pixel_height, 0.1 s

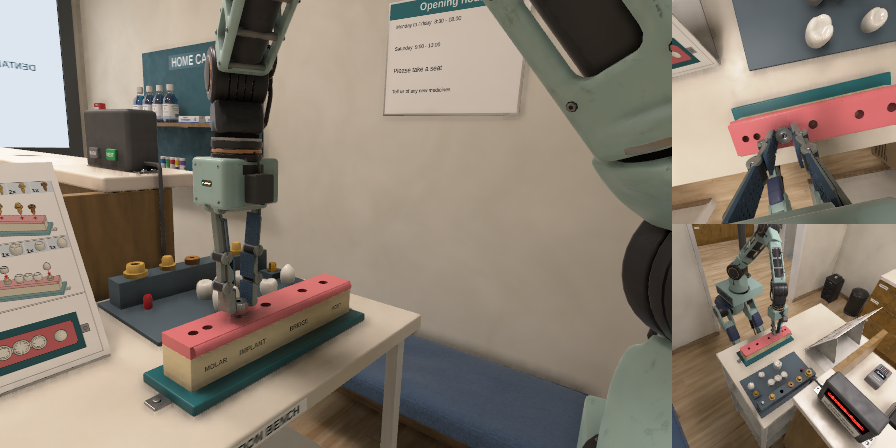R -126 210 540, 0 100 -1, 58 1 82, 25. Camera 315, 1 20 98, 100 -4 0

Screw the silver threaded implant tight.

R239292104501511499475
